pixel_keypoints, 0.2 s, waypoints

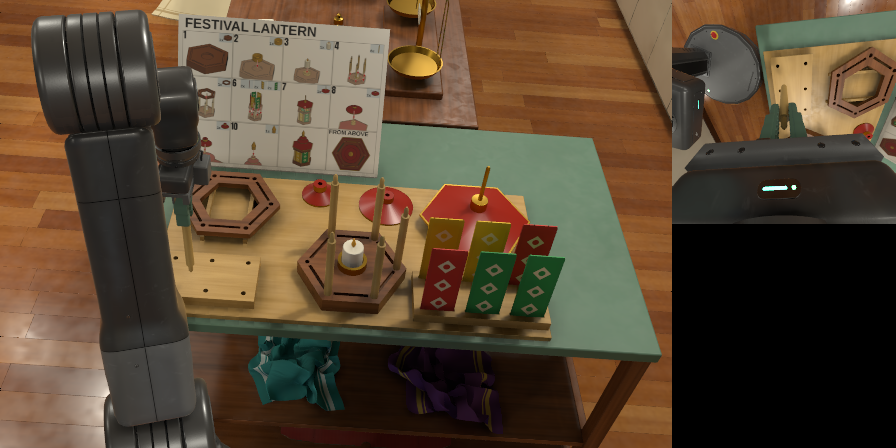R -238 -16 1178, -6 71 70, 4 -70 71, 13. Base. Camera 1039, 6 -70 -71

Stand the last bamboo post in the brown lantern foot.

R378386508382480511384467503 B500500500
